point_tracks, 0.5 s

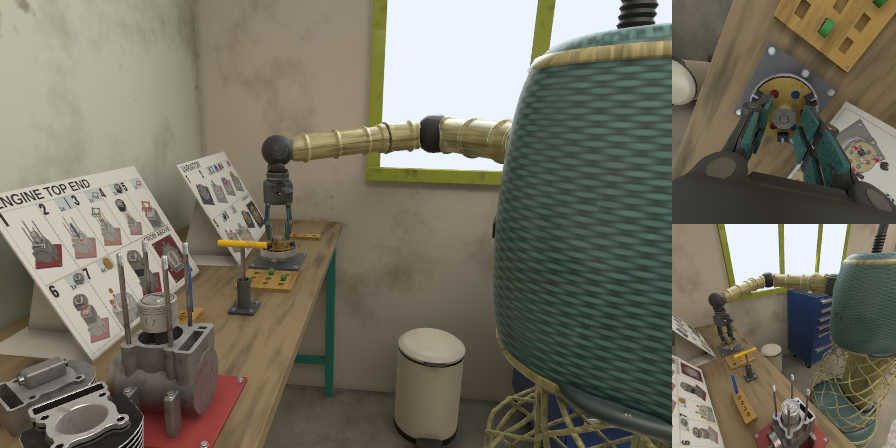R -165 23 1251, -2 97 23, -99 2 -17, 39. Base. Camera 422, 2 -97 -24
0: (277.0, 189.6, 1.223)
1: (287.7, 230.7, 1.256)
2: (267.1, 231.2, 1.246)
base: (0.000, 0.000, 0.000)

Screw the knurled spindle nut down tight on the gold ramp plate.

0: (276.8, 189.5, 1.223)
1: (282.4, 228.7, 1.277)
2: (272.0, 233.2, 1.224)
